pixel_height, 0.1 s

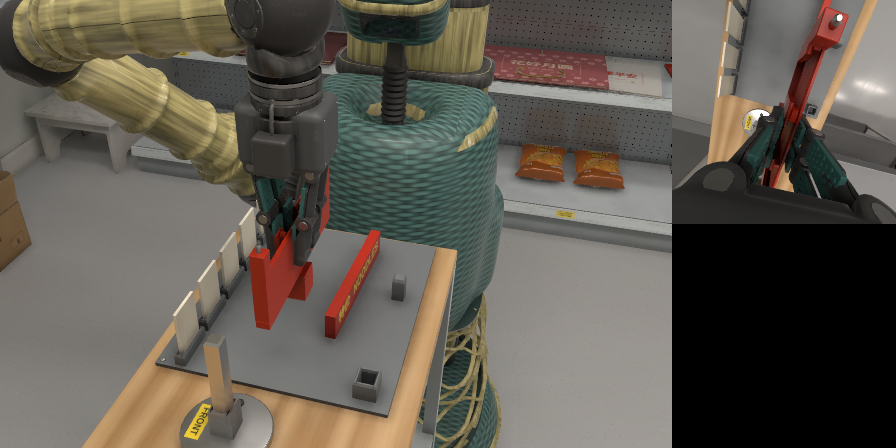R -43 391 554, 0 100 1, 96 0 -28, 13. Camera 588, 0 56 83, 100 0 0

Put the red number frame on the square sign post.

R254247209499500501487
